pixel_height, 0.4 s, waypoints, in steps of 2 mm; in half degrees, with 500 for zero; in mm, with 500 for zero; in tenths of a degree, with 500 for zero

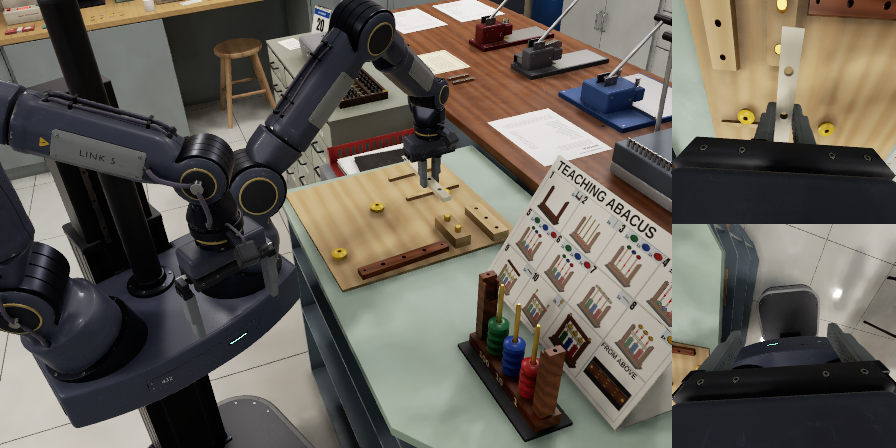R -191 573 644, 0 100 0, -77 0 -63, 110. L 157 758 1254, 1 100 0, -94 1 -34, 19. Base. Camera 1613, -5 57 82, 100 9 0

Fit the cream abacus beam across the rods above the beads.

R235305520500500500500 L449195448500501501481 B500500500
